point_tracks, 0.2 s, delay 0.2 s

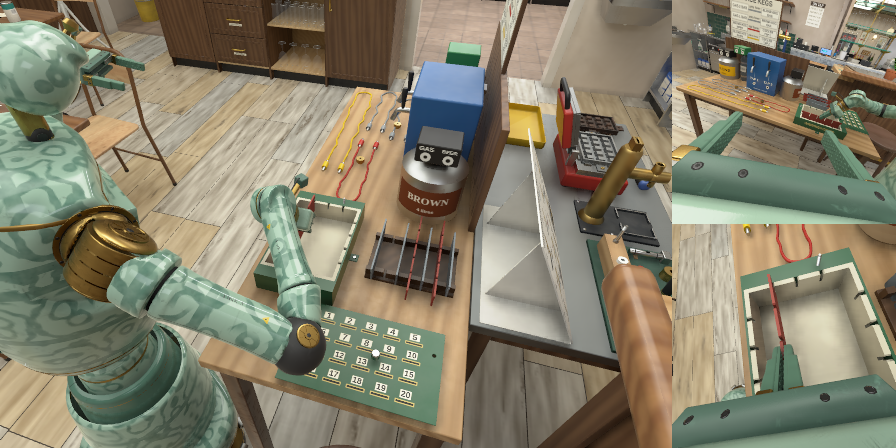R -94 4 994, 15 21 97, 96 20 -20, 3. L -545 -392 1034, 97 20 10, -7 70 -71, 110. Base. Camera 769, 0 -72 -69
0: (284.7, 213.8, 0.878)
1: (293.7, 223.8, 0.996)
2: (302.1, 225.6, 0.992)
10: (82.0, 63.6, 1.022)
11: (117.6, 85.7, 0.988)
12: (139.7, 64.6, 1.080)
base: (0.000, 0.000, 0.000)

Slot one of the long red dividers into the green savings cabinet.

0: (285.6, 221.2, 0.894)
1: (294.8, 230.2, 1.011)
2: (302.1, 231.8, 1.008)
10: (82.0, 63.6, 1.022)
11: (117.6, 85.7, 0.988)
12: (139.6, 64.6, 1.080)
